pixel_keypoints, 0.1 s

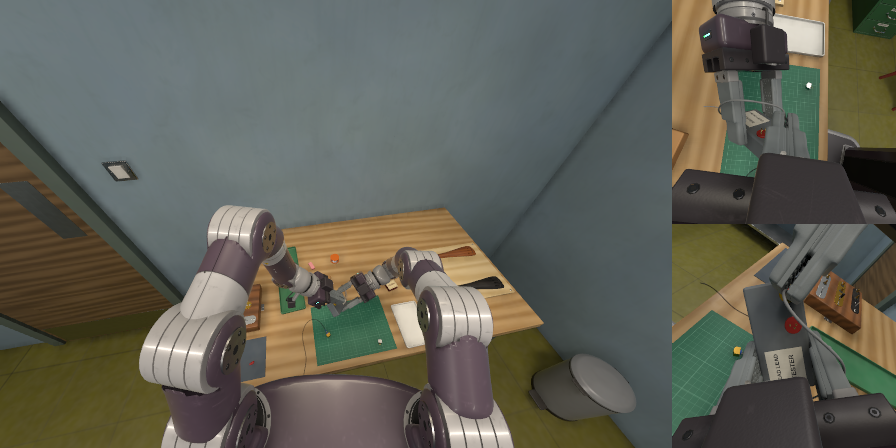R 14 277 807, -85 53 3, -53 -85 8, 49. L 11 249 740, 67 50 55, 12 66 -74, 2. Base. Camera 914, 0 -72 -69

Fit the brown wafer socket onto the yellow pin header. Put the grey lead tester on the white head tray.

R532587501508623499499602498 L477591498503613504503608494 B500500500
